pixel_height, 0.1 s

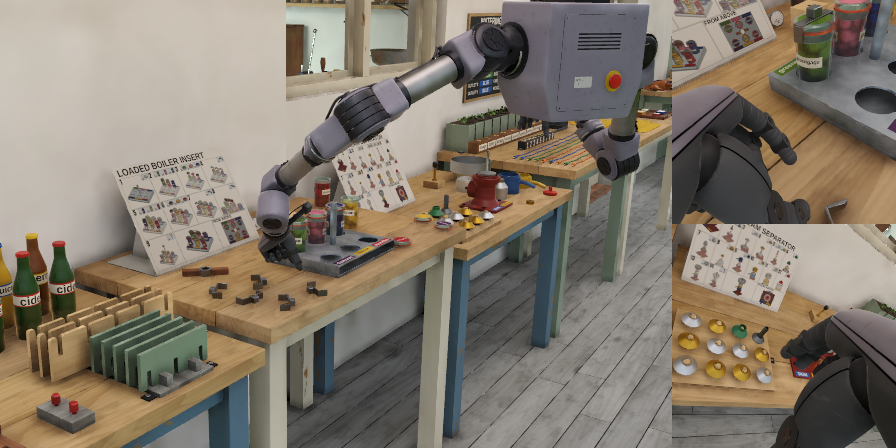R 622 392 2464, -3 100 6, -44 -6 90, 96, tips 15 -12 123, 26 105 124, 5 106 125, -16 106 122, -40 102 103. L -94 642 1876, 42 88 20, 50 -4 -86, 18, tips 15 -23 124, 22 -69 125, 5 -43 75, -11 -40 66, -27 -37 60. Base. Camera 709, 0 28 96, 100 -2 0

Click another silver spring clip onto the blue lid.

Rt500500500 L302272051499490489499t499500500i500500500m500500499r500500500l500500499 B500500500
